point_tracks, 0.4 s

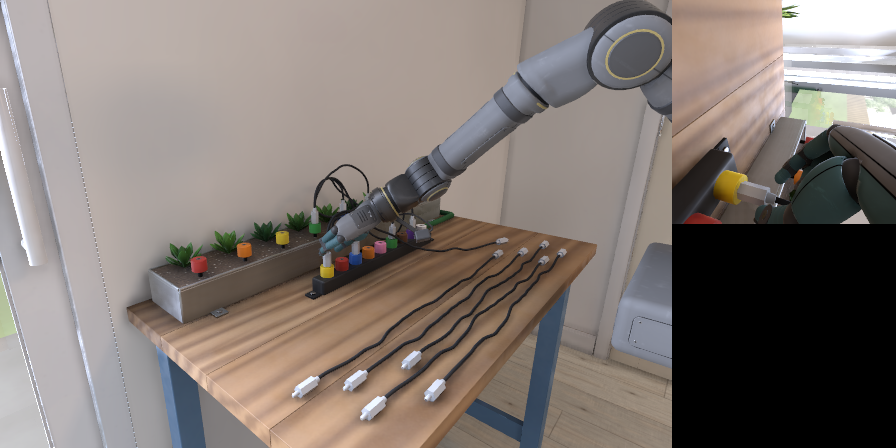R -9 48 745, -50 52 69, -74 16 -65, 14, tips 13 21 104, 13 58 105, 5 36 63. Base. Camera 354, -1 -95 -30
0: (365.5, 213.9, 0.662)
1: (336.8, 246.8, 0.756)
2: (323.3, 250.4, 0.735)
3: (0.013, 0.021, 0.104)
4: (0.013, 0.058, 0.105)
5: (0.005, 0.036, 0.063)
base: (0.000, 0.000, 0.000)

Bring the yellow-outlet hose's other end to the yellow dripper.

0: (391.7, 179.0, 0.608)
1: (357.4, 219.0, 0.703)
2: (343.4, 222.0, 0.681)
3: (0.013, 0.020, 0.104)
